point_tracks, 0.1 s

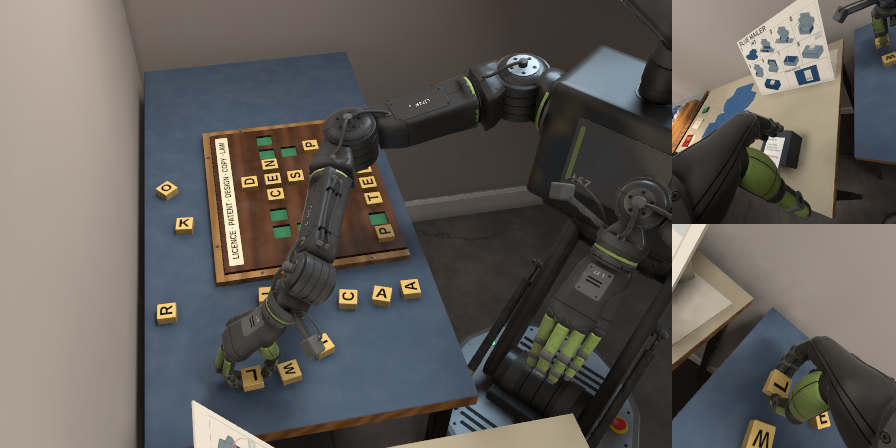R -137 246 1124, 0 70 71, -97 18 -18, 29, tips 15 26 124, 23 70 125, 7 70 125, -10 40 61, -20 39 55. L 310 160 963, -1 71 71, 67 -52 53, 96, tips 15 12 123, 21 -106 124, 4 -106 125, -13 -107 122, -28 -104 102. Base. Camera 1016, 0 -70 -71
0: (244.5, 330.1, 1.038)
1: (265.8, 370.2, 1.128)
2: (236.2, 376.7, 1.119)
3: (0.015, 0.026, 0.124)
4: (0.023, 0.070, 0.125)
5: (0.007, 0.070, 0.125)
6: (-0.010, 0.040, 0.061)
7: (-0.020, 0.039, 0.055)
10: (578.7, 281.9, 0.878)
11: (576.1, 312.6, 0.994)
12: (535.1, 363.2, 0.932)
13: (0.015, 0.012, 0.123)
14: (0.021, -0.106, 0.124)
15: (0.004, -0.106, 0.125)
16: (-0.013, -0.107, 0.122)
17: (-0.028, -0.104, 0.102)
base: (0.000, 0.000, 0.000)

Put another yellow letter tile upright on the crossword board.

0: (244.8, 312.1, 1.025)
1: (262.1, 355.4, 1.113)
2: (240.8, 359.1, 1.108)
3: (0.016, 0.040, 0.120)
4: (0.022, 0.061, 0.123)
5: (0.006, 0.062, 0.122)
6: (-0.010, 0.040, 0.058)
7: (-0.020, 0.039, 0.053)
10: (578.9, 281.7, 0.878)
11: (576.2, 312.6, 0.994)
12: (535.3, 363.1, 0.932)
